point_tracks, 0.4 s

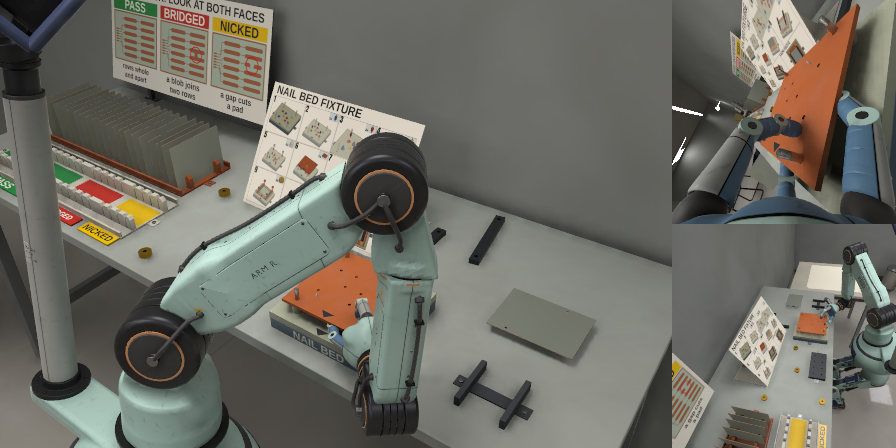R 40 143 1150, -14 -49 86, 4 87 50, 63, tips 0 14 130, 42 30 150, -42 31 152. Base. Camera 853, -4 -83 -56
0: (370.3, 348.5, 1.046)
1: (357.2, 284.8, 1.129)
2: (358.3, 322.5, 1.170)
3: (0.000, 0.014, 0.130)
4: (0.042, 0.030, 0.150)
5: (-0.042, 0.031, 0.152)
base: (0.000, 0.000, 0.000)

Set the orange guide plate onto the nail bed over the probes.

0: (370.4, 348.4, 1.046)
1: (357.2, 281.1, 1.125)
2: (358.4, 325.7, 1.174)
3: (0.000, -0.018, 0.150)
4: (0.054, 0.037, 0.150)
5: (-0.054, 0.038, 0.152)
